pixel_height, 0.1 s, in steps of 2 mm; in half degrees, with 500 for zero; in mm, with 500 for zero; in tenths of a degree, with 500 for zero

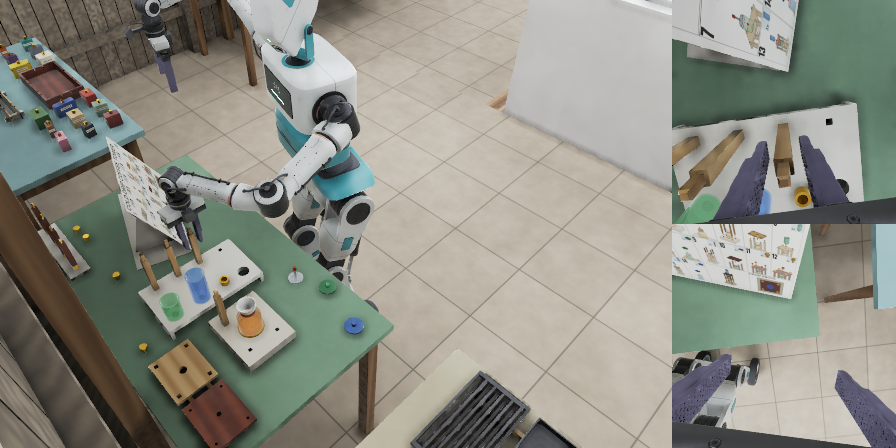R -609 967 1663, 0 100 0, -46 0 89, 128. L -488 1244 1151, 0 100 0, 75 0 66, 38. Base. Camera 2112, -2 72 70, 100 3 0

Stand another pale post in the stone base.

R167078572 L193244426500500500462 B500500500
